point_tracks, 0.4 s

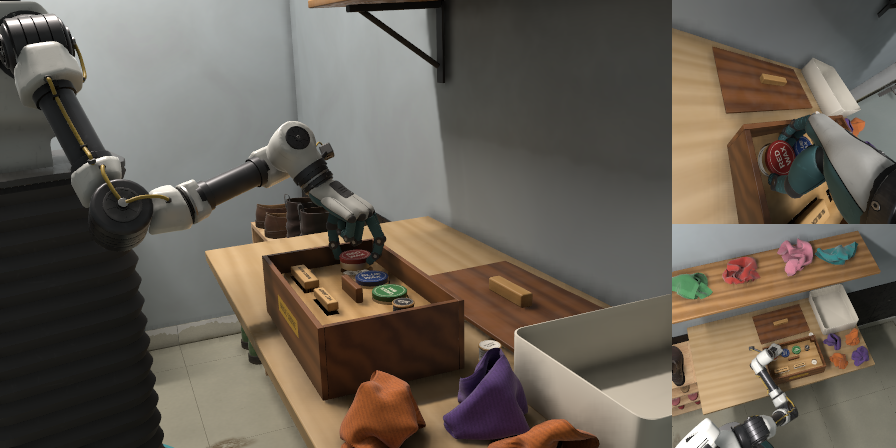R 34 53 1179, 6 96 27, 90 6 -42, 49, tips 15 15 124, 24 79 125, 6 79 125, -10 43 56, -22 42 51. Base. Camera 476, -6 -96 -27
0: (350.5, 187.3, 1.147)
1: (336.6, 251.4, 1.193)
2: (372.0, 254.5, 1.164)
3: (0.015, 0.015, 0.124)
4: (0.024, 0.079, 0.125)
5: (0.006, 0.079, 0.125)
6: (-0.010, 0.043, 0.056)
7: (-0.022, 0.042, 0.051)
base: (0.000, 0.000, 0.000)

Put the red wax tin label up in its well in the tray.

0: (351.0, 187.7, 1.147)
1: (341.0, 251.9, 1.191)
2: (368.9, 254.4, 1.168)
3: (0.015, 0.028, 0.122)
4: (0.023, 0.070, 0.124)
5: (0.006, 0.072, 0.124)
6: (-0.010, 0.043, 0.055)
